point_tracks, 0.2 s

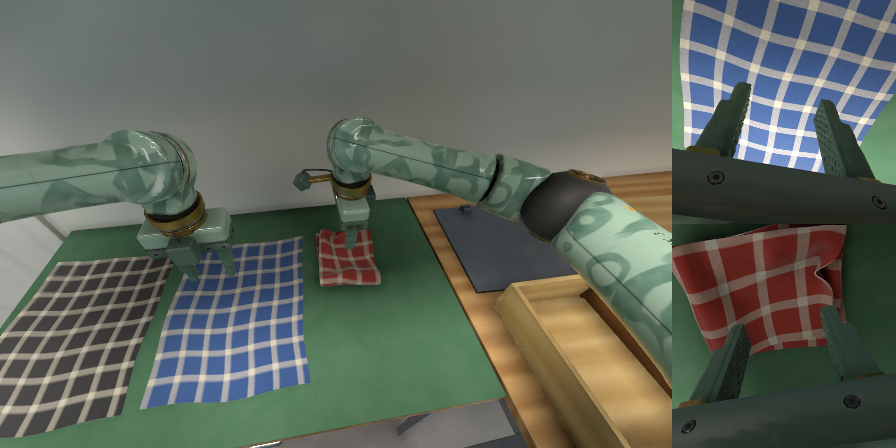R 23 16 559, -1 65 76, -16 -75 64, 56. L -212 79 453, 0 70 72, 99 -11 12, 51. Base. Head -10 46. Camera 493, 0 -69 -72
0: (349.1, 188.0, 0.467)
1: (349.4, 245.1, 0.535)
2: (342.9, 217.3, 0.583)
10: (182.4, 220.0, 0.367)
11: (232.4, 266.7, 0.457)
12: (189.3, 272.2, 0.449)
base: (0.000, 0.000, 0.000)
head: (-0.176, 0.802)

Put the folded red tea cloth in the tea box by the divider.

0: (353.4, 204.6, 0.443)
1: (352.5, 260.3, 0.515)
2: (345.5, 229.3, 0.561)
10: (182.5, 220.0, 0.367)
11: (232.4, 266.7, 0.457)
12: (189.4, 272.2, 0.449)
